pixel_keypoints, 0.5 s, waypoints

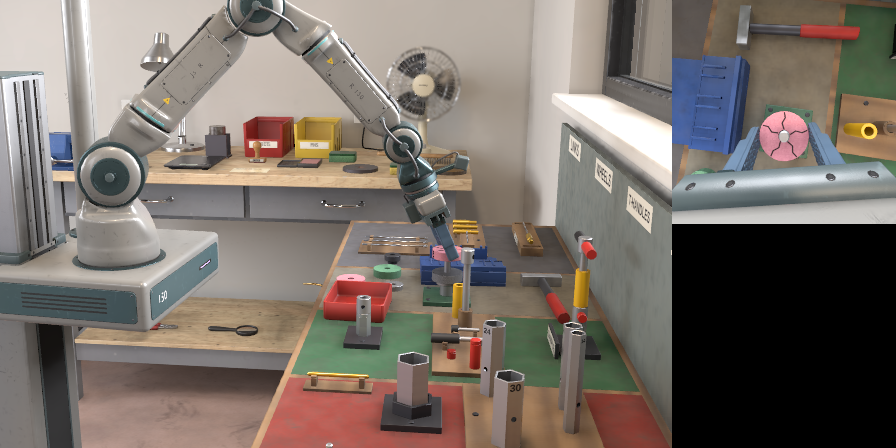R 212 46 1553, 41 87 26, 10 24 -96, 58. Base. Camera 522, 0 -97 -24

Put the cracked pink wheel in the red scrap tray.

R587418494606496491615510497 B500500500
